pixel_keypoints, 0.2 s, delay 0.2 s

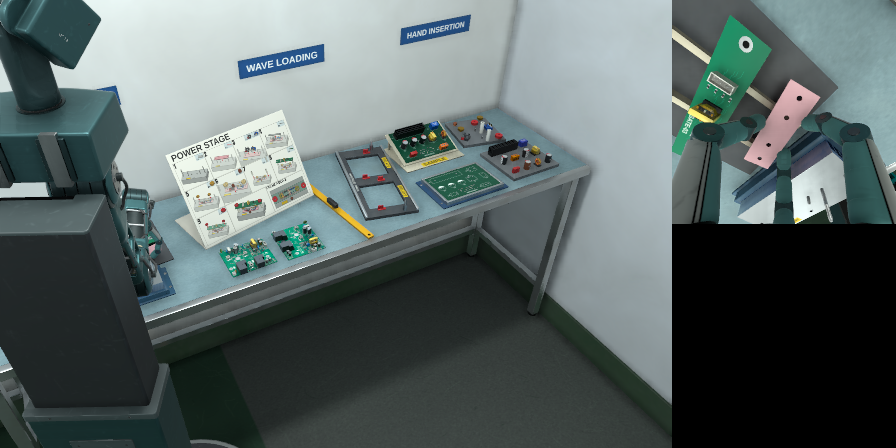R -561 90 1665, 1 78 62, 66 47 -59, 47, tips 0 -33 152, 28 16 152, -27 15 152. Base. Camera 1145, -1 -78 -62

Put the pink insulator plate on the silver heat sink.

R297494498302536496309550501t500507498i496496499m504496499 B500500500
